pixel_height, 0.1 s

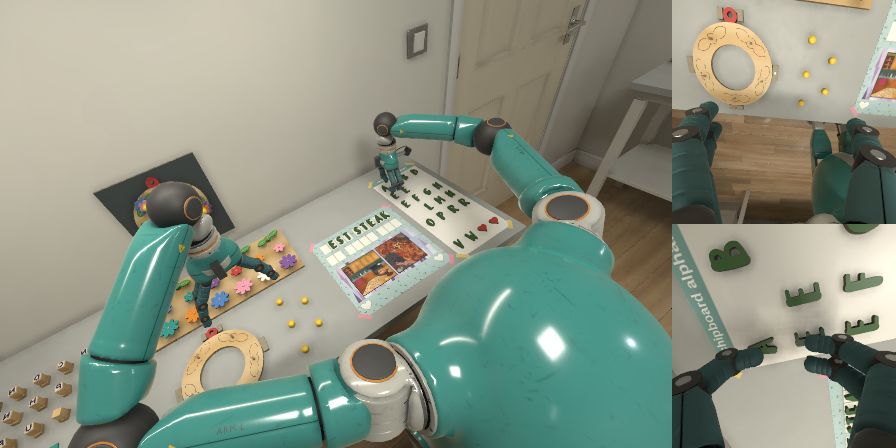R 77 689 872, 1 100 -1, 36 -1 -93, 37, tips 0 -28 130, 12 26 130, -12 26 131. L -274 482 332, 1 100 0, 83 -1 56, 126, tips 0 75 145, 12 -74 147, -12 -74 147. Base. Camera 717, -12 69 71, 99 17 0

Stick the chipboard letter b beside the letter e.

R396178026500500499501t500500500i500500500m500500500 L239294235 B500500500
